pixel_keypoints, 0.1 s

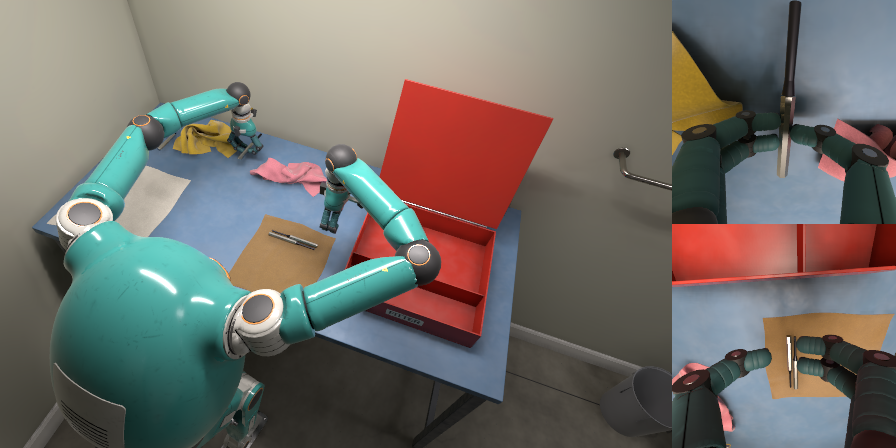R -5 -7 1150, -7 60 80, -34 73 -59, 23, tips 0 -20 130, 12 19 131, -12 19 131. L -311 -253 1455, -6 60 80, 91 35 -20, 8, tips 0 14 129, 12 -11 130, -12 -11 130. Base. Camera 1053, 7 -60 -79

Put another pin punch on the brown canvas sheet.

R500452500499488498496501502t500499500i500499500m500500500 L407348497413390498408388496t500497498i500503498m500502499
